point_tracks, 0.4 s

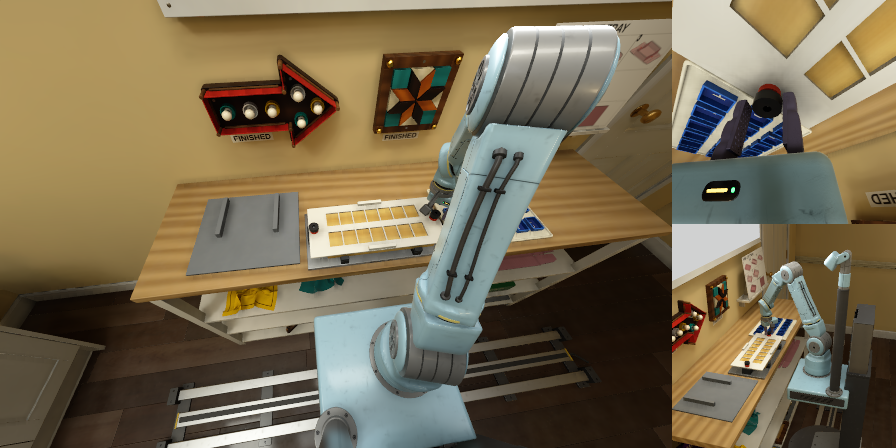R 296 -41 701, -1 60 80, -88 -38 28, 38. Base. Camera 614, 0 -60 -80
0: (445.0, 181.0, 0.605)
1: (439.1, 213.3, 0.693)
2: (420.5, 206.5, 0.709)
base: (0.000, 0.000, 0.000)

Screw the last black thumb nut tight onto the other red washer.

0: (445.8, 184.9, 0.597)
1: (438.1, 210.5, 0.700)
2: (423.2, 217.0, 0.684)
